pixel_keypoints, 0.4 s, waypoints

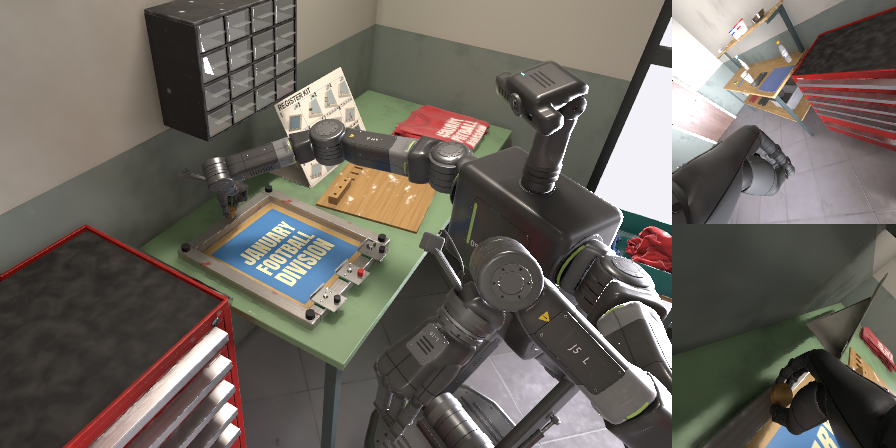R -318 -40 1523, -5 79 61, 13 -60 79, 26, tips 15 26 124, 24 67 126, 7 68 125, -10 42 56, -22 42 51. L 79 227 650, -5 79 61, 87 -27 41, 0, tips 13 -49 121, 21 -45 123, 5 -50 125, -12 -51 122, -28 -88 110. Base. Camera 975, 5 -79 -61

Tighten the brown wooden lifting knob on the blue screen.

R390429499391483504397475495t502515497i498491498m499494498r500500500l500500500 L574670501569755502553767499t508467477i498518489m500512494r500500500l500501501 B500500500
